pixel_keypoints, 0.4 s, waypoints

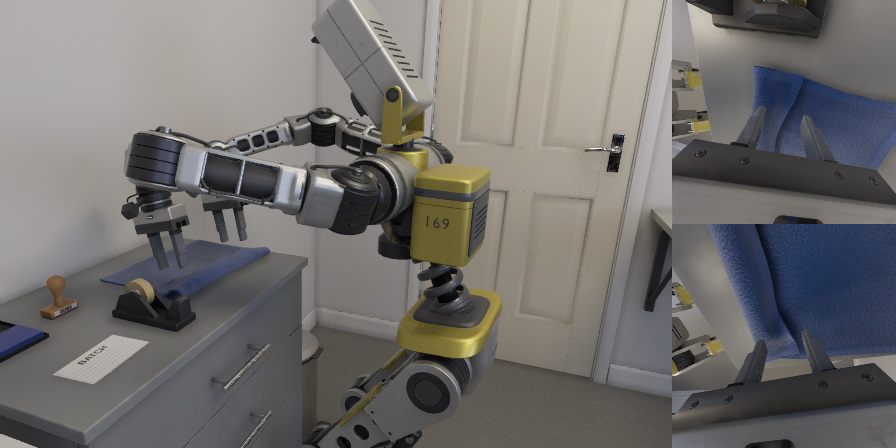R -257 31 1209, 18 97 17, -88 7 47, 50. L -348 82 1028, 21 96 18, -87 9 48, 49. Base. Camera 437, 2 -96 -28

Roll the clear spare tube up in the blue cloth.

R416439479417517476391502473 L331472470336544502363549501 B500500500
